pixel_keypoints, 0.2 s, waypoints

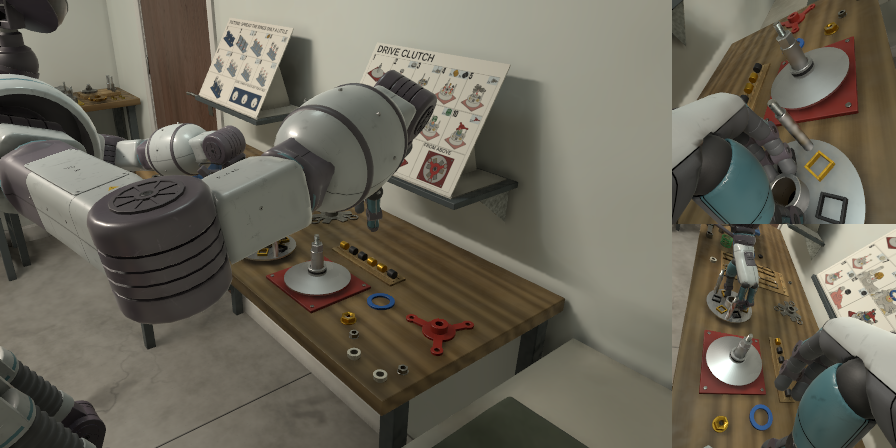R 61 -22 1049, 0 91 43, -13 -42 90, 54, tips 22 21 153, 34 95 155, 9 95 154. L -182 29 1482, 0 91 43, -92 -16 35, 33, tips 21 -29 153, 34 -82 154, 8 -83 154. Base. Camera 702, 0 -91 -42

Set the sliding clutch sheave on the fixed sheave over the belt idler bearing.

R534386500536494498529467502t500500500i500500500m500500500 L426448498422511497435514500t502473493i498513496m500514495 B500500500
